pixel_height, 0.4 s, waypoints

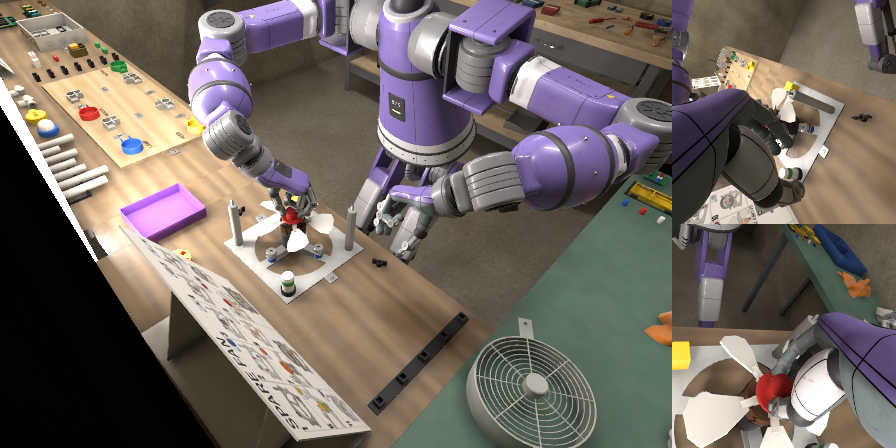R -67 612 668, 1 100 0, 100 -1 5, 21, tips 14 29 124, 25 65 125, 6 65 125, -10 43 55. L 125 534 517, -37 91 -18, 44 0 -90, 39, tips 15 -20 124, 24 -74 125, 6 -74 125, -10 -40 66. Base. Camera 727, 3 70 72, 100 -4 0

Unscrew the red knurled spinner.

R291209115499394501485t502520493i497488496m501488496r500500500 L392238192500500500501t500500500i500501500r500500500 B500500500
